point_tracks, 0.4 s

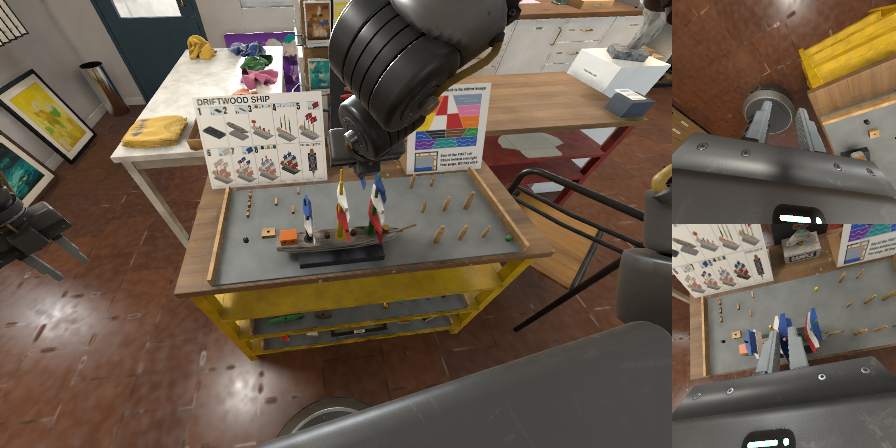R 40 -121 504, -5 0 100, 99 -13 5, 13. L -530 83 524, 11 70 70, 55 -64 54, 35. Base. Camera 1456, 0 -65 -76
0: (366.8, 139.7, 0.384)
1: (347.5, 160.4, 0.503)
2: (364.4, 158.4, 0.505)
10: (7.8, 222.3, 0.440)
11: (82.3, 255.2, 0.539)
12: (51.9, 275.2, 0.509)
base: (0.000, 0.000, 0.000)

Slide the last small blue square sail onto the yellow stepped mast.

0: (365.7, 150.0, 0.397)
1: (350.0, 167.7, 0.516)
2: (360.4, 166.5, 0.517)
10: (8.4, 222.2, 0.439)
11: (82.8, 255.0, 0.539)
12: (52.4, 275.0, 0.509)
